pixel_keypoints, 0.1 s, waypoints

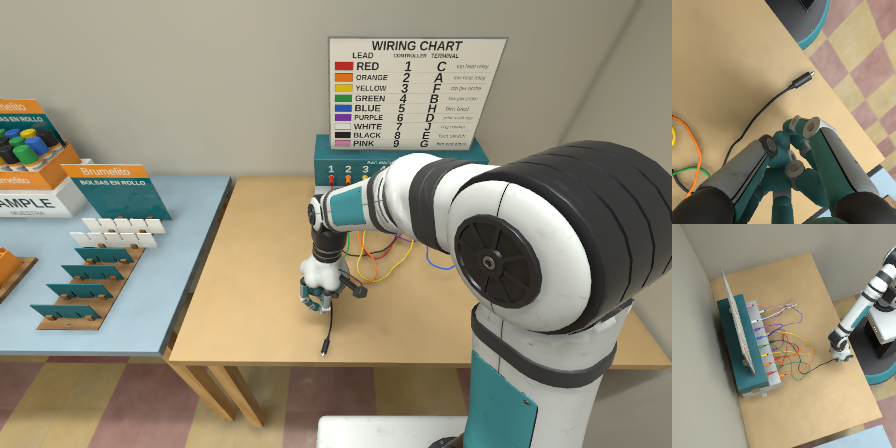R -33 183 720, -10 82 57, -98 -16 7, 17, tips 0 25 105, 11 -4 146, 8 10 147, 4 -11 124, 23 10 79. Base. Head 0 45. Camera 1557, 0 -71 -71

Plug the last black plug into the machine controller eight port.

R484575501492632502473632494t500503495i499501499m501499500r509494487l498497513 B500500500 E498502
